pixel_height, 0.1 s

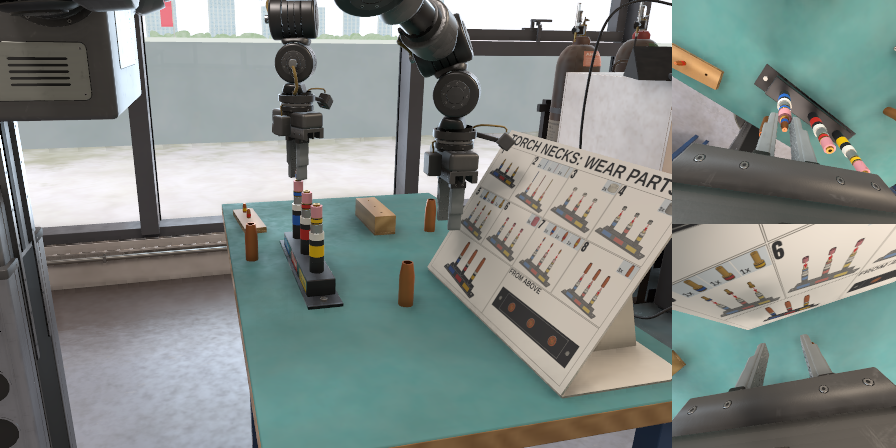R 195 282 902, 0 100 0, 14 0 -99, 45. L -73 243 1068, 0 100 0, 61 0 -79, 18. Base. Camera 414, 0 31 95, 100 -1 0

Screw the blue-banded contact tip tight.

R448217132 L297172171500442500500 B500500500
